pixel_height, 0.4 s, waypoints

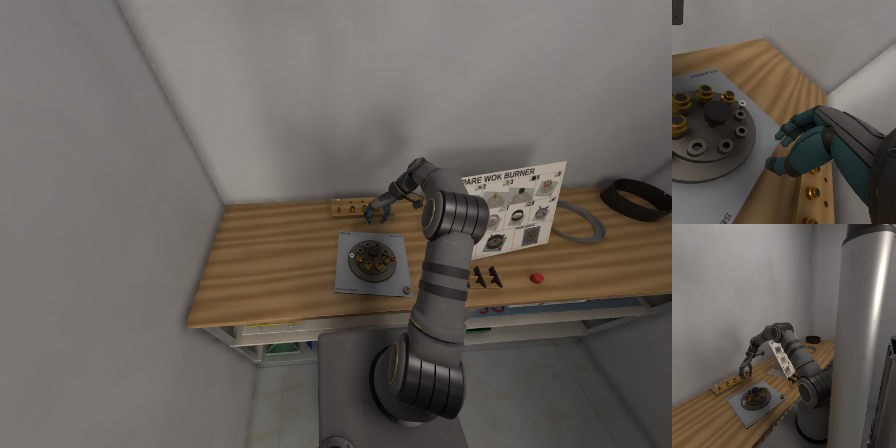R 141 586 512, -1 99 -12, -100 -1 2, 26, tips 12 20 105, 20 59 105, 5 58 106. Base. Camera 694, 0 76 65, 100 0 0

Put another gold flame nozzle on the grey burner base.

R384205106507571497500t500500500i500500500m500500500 B500500500
